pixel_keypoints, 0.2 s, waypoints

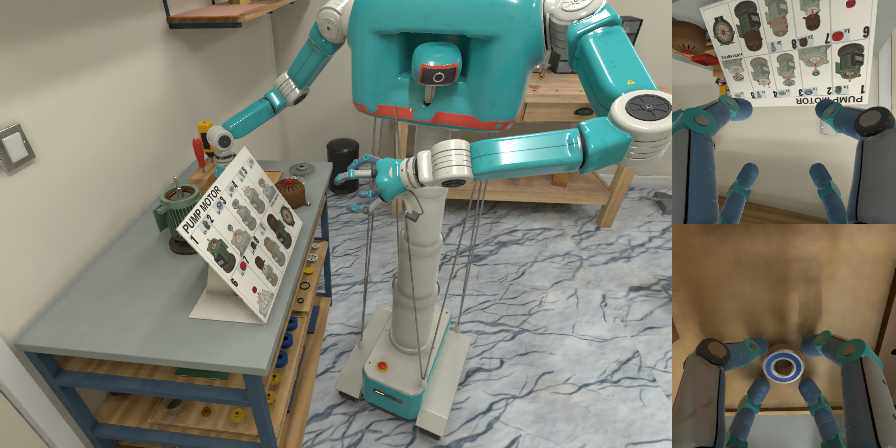R -365 -96 1373, 2 83 56, 59 44 -67, 40, tips 0 -26 124, 27 0 123, 0 27 123, -27 0 124. L 34 -75 813, -79 14 59, -4 96 -28, 70, tips 0 42 123, 42 0 123, 0 -41 123, -42 0 123. Base. Camera 1528, -3 -83 -56

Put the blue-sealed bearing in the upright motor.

R389413502393455499398464504t500506500i494500500m500495500r506500500 L566426500514477499516413501t500501500i500500500m500499500r500500500 B500500500
